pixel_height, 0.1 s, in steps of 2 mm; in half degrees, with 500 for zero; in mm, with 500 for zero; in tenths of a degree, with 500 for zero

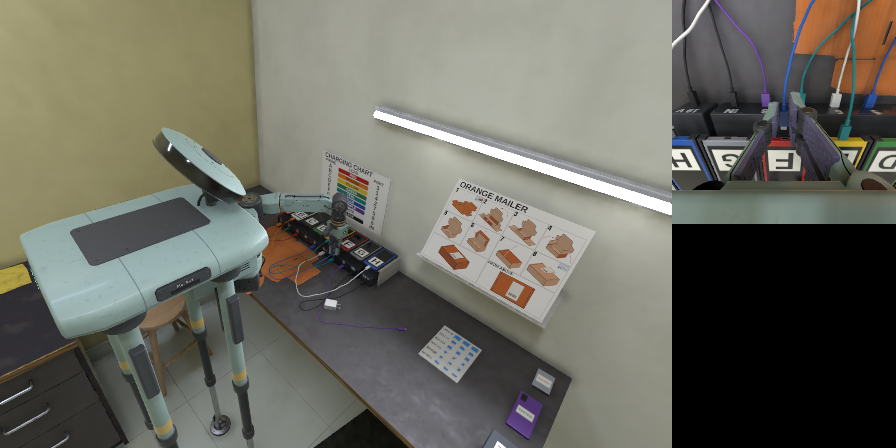R 68 944 1232, 0 100 0, -72 0 70, 11. Base. Camera 1808, 4 55 84, 100 -8 0

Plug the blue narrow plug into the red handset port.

R336248433500500500489
